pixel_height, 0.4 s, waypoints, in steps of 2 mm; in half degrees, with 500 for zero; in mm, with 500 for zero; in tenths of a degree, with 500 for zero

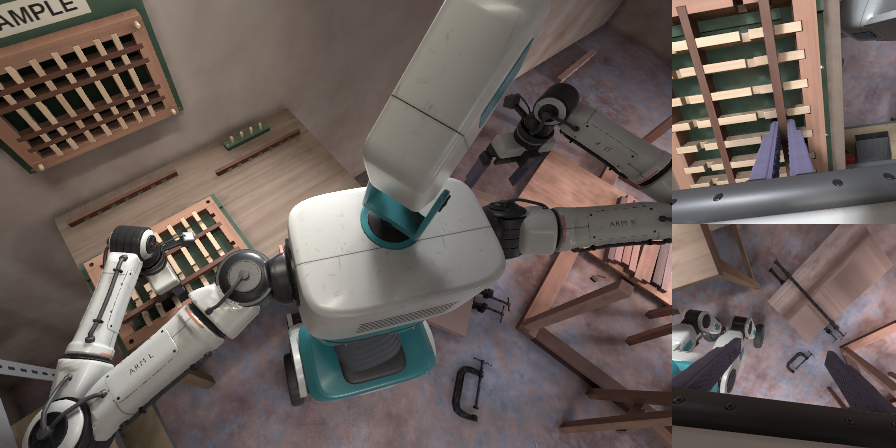R 453 690 512, 0 100 0, 97 0 24, 128. L -322 871 279, 0 100 1, 62 1 -78, 11. Base. Camera 1729, 8 87 48, 100 -9 0

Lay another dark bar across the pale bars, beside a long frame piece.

R490183519 L177286427499499500489 B500500500
